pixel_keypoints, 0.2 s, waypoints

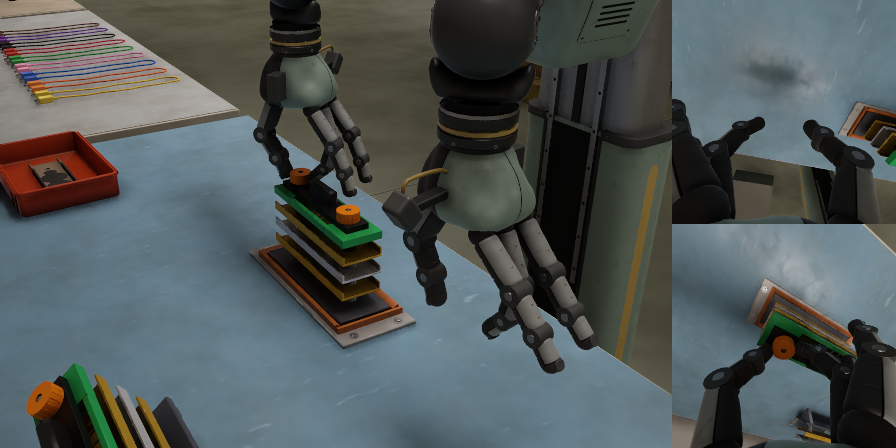R -44 -69 922, 2 90 44, 90 18 -40, 23, tips 0 -21 144, 23 78 145, 0 19 146, -23 78 145. L 109 68 624, 2 90 44, -64 -33 70, 44, tips 0 32 145, 23 -103 129, 0 -30 147, -23 -101 131. Base. Camera 488, -1 -90 -45

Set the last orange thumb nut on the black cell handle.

R460275500448411501481420500t500499500i500500500m500501500r500500499 L636423500597595502658644497t500500500i500500500m500500500r500498498 B500500500
